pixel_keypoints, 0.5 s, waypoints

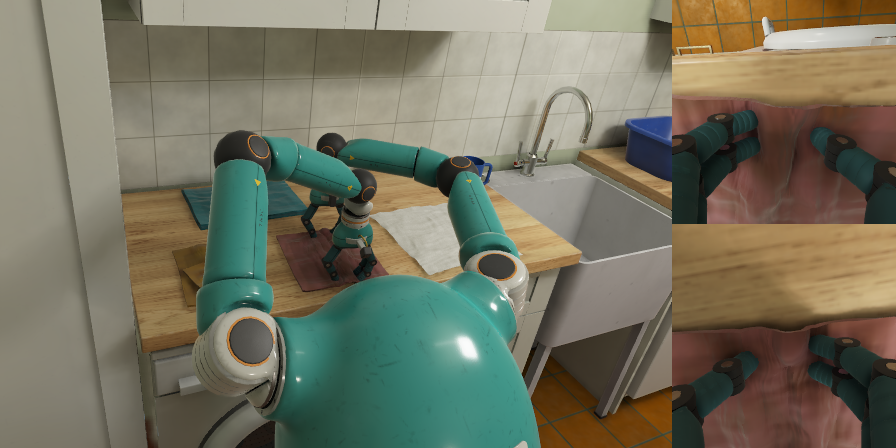R -29 23 1406, -8 86 51, 95 -9 30, 38, tips 0 -29 145, 12 27 146, -12 26 146. L 27 115 1256, -9 82 56, -95 10 -30, 39, tips 0 30 145, 12 -27 147, -12 -26 146. Camera 738, 10 -86 -49

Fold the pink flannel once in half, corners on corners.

R494452503483515505498512501t500508500i500492500m500491500 L519512504504577506522573502t500493500i500509500m500509500
